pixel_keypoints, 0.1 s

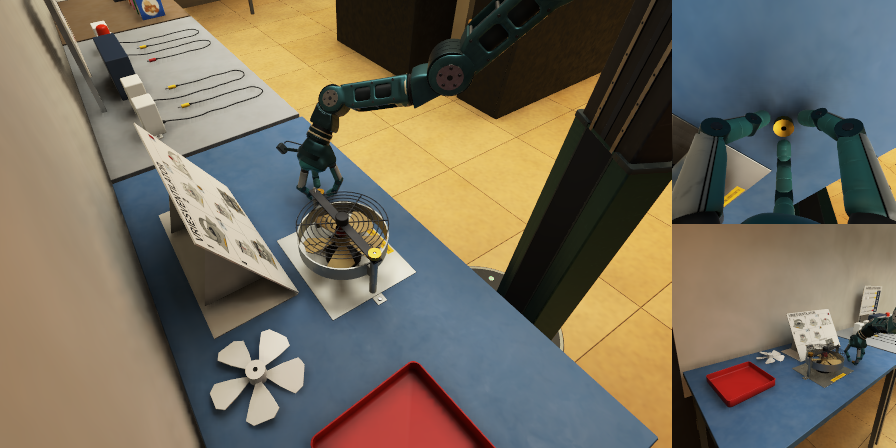R -45 -91 1054, 3 69 72, 72 -52 46, 39, tips 0 -28 152, 24 14 153, -24 14 152. Base. Camera 717, -4 -69 -72

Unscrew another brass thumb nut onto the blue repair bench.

R478382484472448484491430488t500501500i500500500m500500500 B500500500
